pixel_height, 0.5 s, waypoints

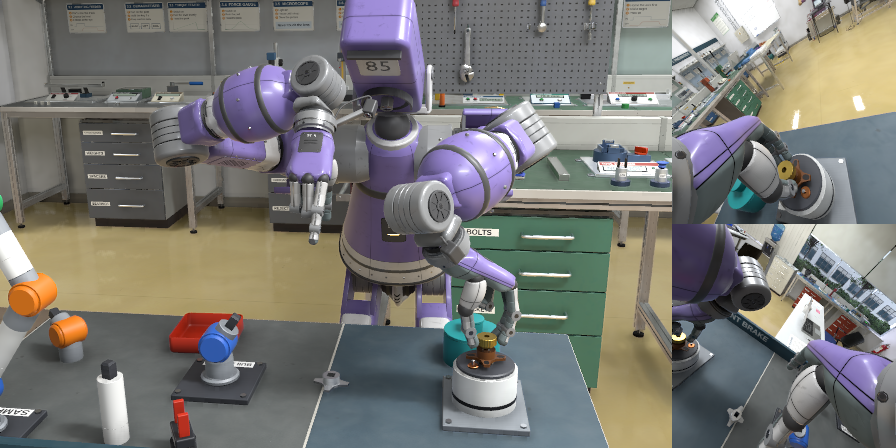R -28 307 1029, 0 100 0, -14 0 -99, 72, tips 15 -12 123, 15 105 124, 6 44 75, -10 40 66. L 205 445 932, 0 100 0, -92 0 -39, 27, tips 15 -26 124, 24 -68 126, 6 -68 126, -11 -43 56. Base. Camera 558, 0 29 96, 100 1 0

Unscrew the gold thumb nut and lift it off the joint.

R319224251500500500501t500500500i500500500m500500500r500500500 L486335113500626501509t500504500i500496500m500494500r501502509 B500499500
